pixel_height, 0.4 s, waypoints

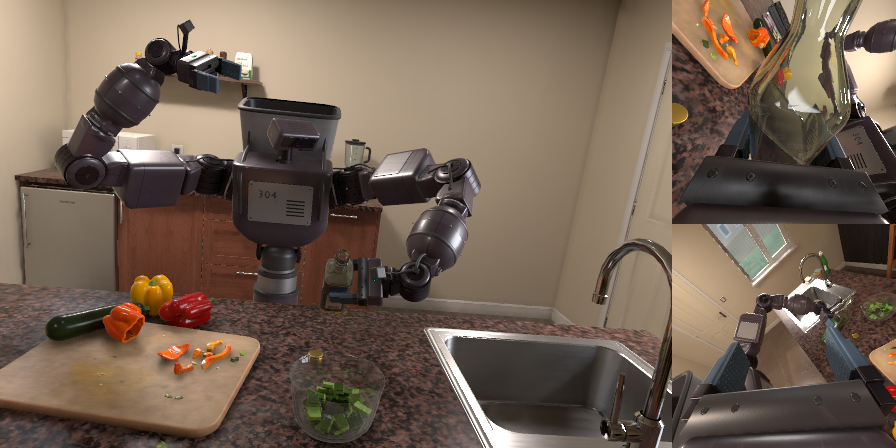R -275 -67 1168, 95 21 -24, -31 38 -87, 94. L 34 354 971, -99 13 9, -4 -76 65, 62. Camera 514, 2 22 97, 100 -10 0

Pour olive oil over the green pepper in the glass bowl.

R224077581 L332294148532503502490
